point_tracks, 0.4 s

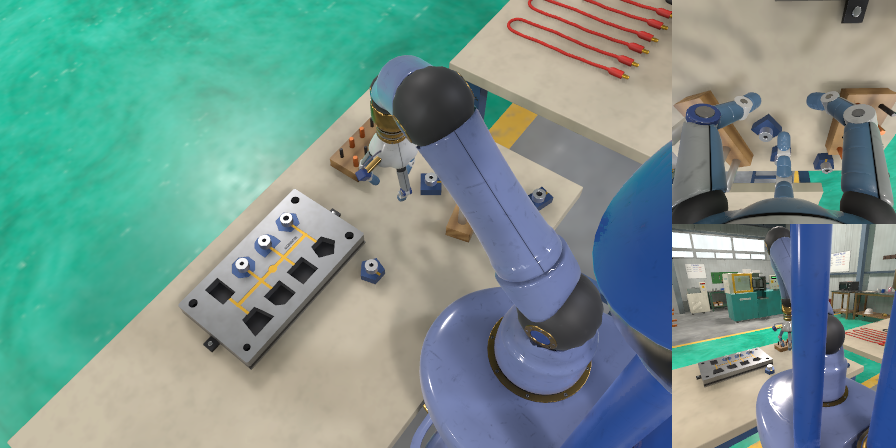R 118 -87 1276, 10 54 84, -33 -77 54, 59, tips 0 -38 146, 32 19 147, -32 19 147. Base. Camera 1965, -10 -54 -84
0: (392.0, 141.7, 1.175)
1: (400.8, 194.8, 1.254)
2: (385.9, 166.0, 1.297)
3: (0.000, -0.038, 0.146)
4: (0.032, 0.019, 0.147)
5: (-0.032, 0.019, 0.147)
base: (0.000, 0.000, 0.000)

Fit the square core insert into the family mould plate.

0: (431.0, 127.8, 1.200)
1: (438.8, 180.2, 1.279)
2: (420.2, 153.6, 1.321)
4: (0.033, 0.019, 0.147)
5: (-0.033, 0.019, 0.147)
